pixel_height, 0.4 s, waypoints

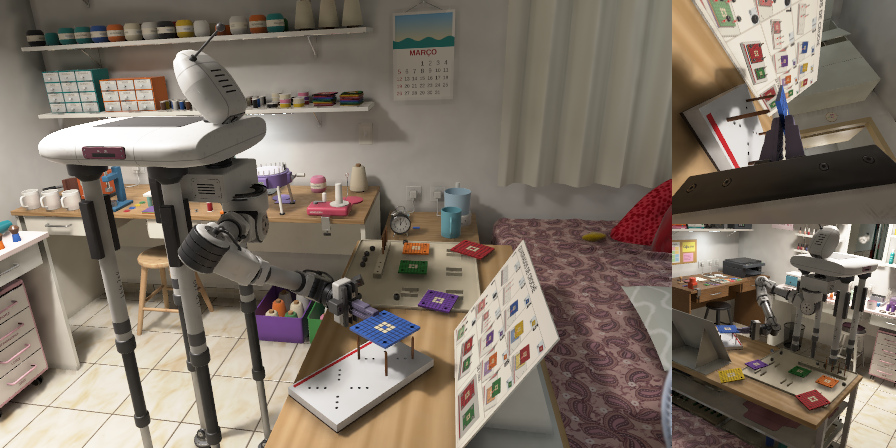R 57 621 1057, 67 -1 -75, 0 -100 1, 6. Base. Camera 723, -2 34 94, 100 5 0

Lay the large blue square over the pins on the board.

R372318094501501501499 B500500500
